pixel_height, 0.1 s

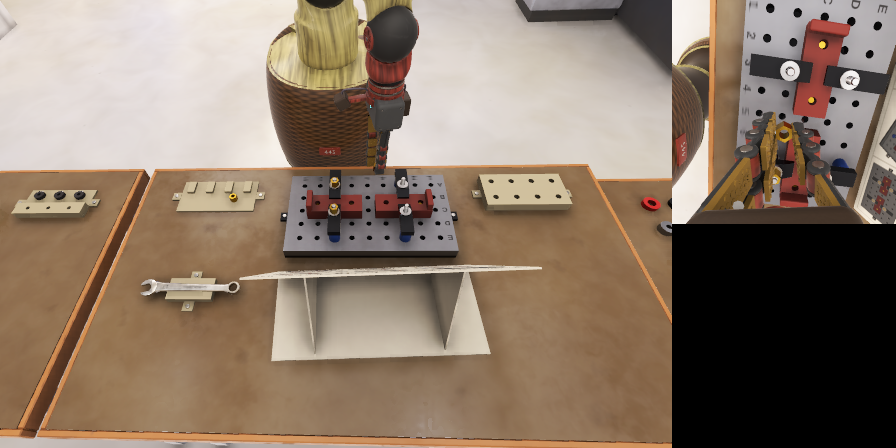R 72 559 571, -1 100 0, 16 0 -99, 16. Base. Camera 709, -3 81 59, 100 4 0

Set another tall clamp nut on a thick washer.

R397163146501452499494 B500500500
